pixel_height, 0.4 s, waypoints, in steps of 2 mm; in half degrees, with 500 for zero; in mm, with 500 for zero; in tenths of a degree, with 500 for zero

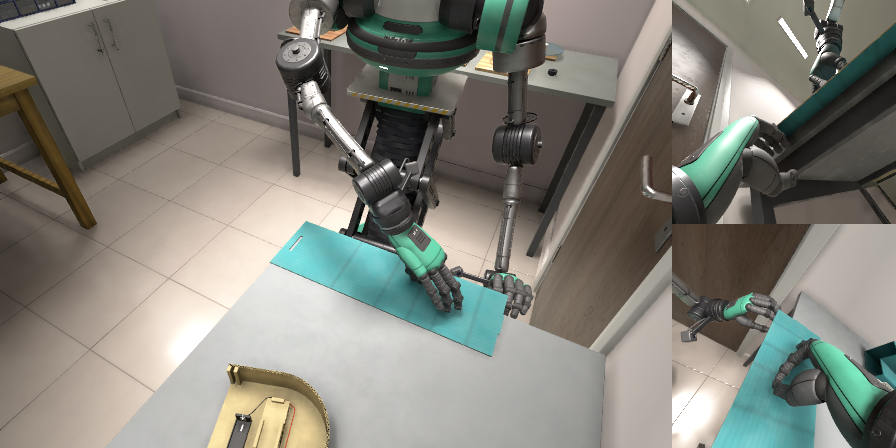R 157 589 497, -4 100 6, 83 7 -55, 37, tips 21 42 123, 21 53 123, 4 135 117, -14 121 116, -31 111 98. L 314 656 459, -38 1 -93, 1 100 0, 34, tips 15 -22 124, 21 -72 125, 4 -71 125, -12 -72 122, -27 -74 109. Base. Camera 1405, 1 67 74, 100 -1 0

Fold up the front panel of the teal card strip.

R414280404501500501484t500511496i499496499m500500500r500500500l500501499 L496314380500500500501t500500500i500500500r500500500 B500500500
